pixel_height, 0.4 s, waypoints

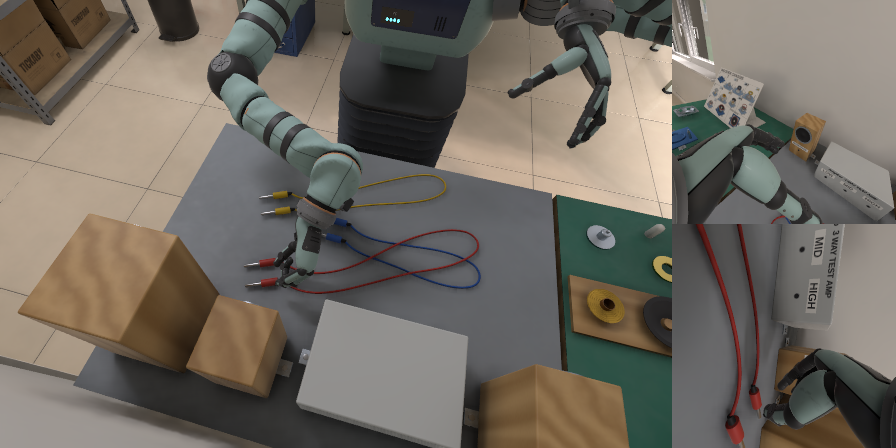R -81 591 251, -69 72 -11, 16 0 -99, 13, tips 13 21 105, 13 57 105, 5 37 63. L 287 333 371, -63 62 -47, -66 -11 74, 81, tips 13 10 103, 18 -89 104, 3 -89 105. Base. Camera 635, 2 86 51, 100 -3 0

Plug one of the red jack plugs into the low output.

R280273043499498504499t500500500i500500500m500500500 L544113302
